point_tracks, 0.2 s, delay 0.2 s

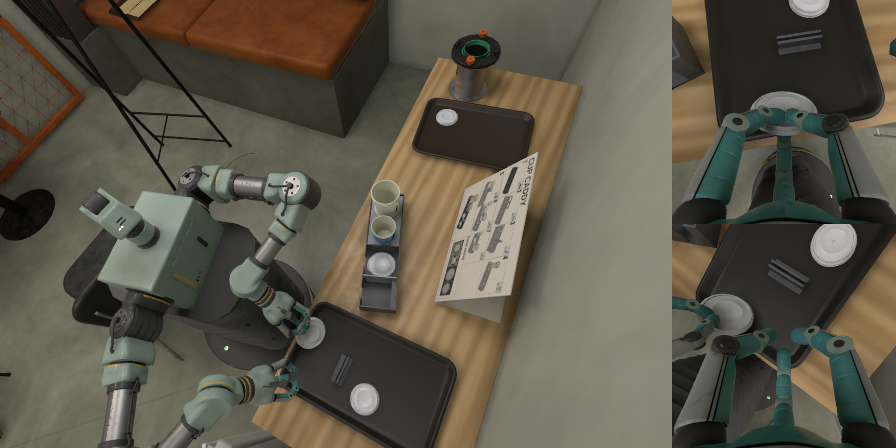R -121 414 968, 60 16 78, -26 96 1, 20, tips 0 -18 146, 16 9 146, -16 9 147. L -95 306 1060, 62 65 44, -26 70 -67, 3, tips 0 9 144, 7 -3 143, -10 -6 144. Base. Camera 1130, -15 -44 -89
0: (255.8, 385.3, 0.874)
1: (292.2, 369.3, 0.968)
2: (288.3, 383.6, 0.968)
3: (0.000, -0.018, 0.146)
4: (0.016, 0.009, 0.146)
5: (-0.016, 0.009, 0.147)
10: (274.6, 304.2, 1.008)
11: (301.6, 329.9, 1.053)
12: (304.0, 323.1, 1.068)
13: (0.000, 0.009, 0.144)
14: (0.007, -0.003, 0.143)
15: (-0.010, -0.006, 0.144)
base: (0.000, 0.000, 0.000)

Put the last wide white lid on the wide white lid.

0: (255.7, 385.4, 0.874)
1: (292.2, 369.3, 0.968)
2: (288.2, 383.7, 0.968)
5: (-0.016, 0.009, 0.146)
10: (274.0, 303.7, 1.001)
11: (301.3, 329.2, 1.047)
12: (303.4, 323.2, 1.060)
13: (0.000, 0.004, 0.141)
14: (0.000, -0.002, 0.139)
15: (0.001, 0.001, 0.138)
